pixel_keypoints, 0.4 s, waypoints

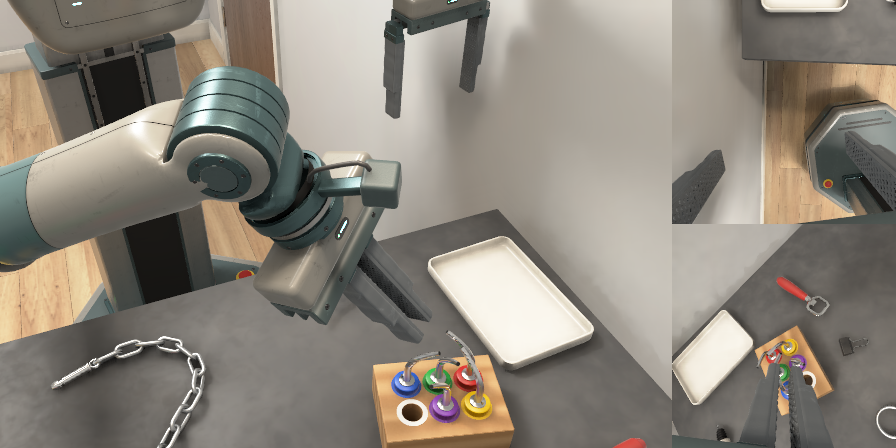R 67 87 607, 53 56 63, -43 82 -37, 11. L 142 -192 996, 1 76 65, -85 35 -40, 128. Camera 663, -1 -76 -65

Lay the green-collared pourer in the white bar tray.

R542568529607643529589684538 L601191500553327500632287500
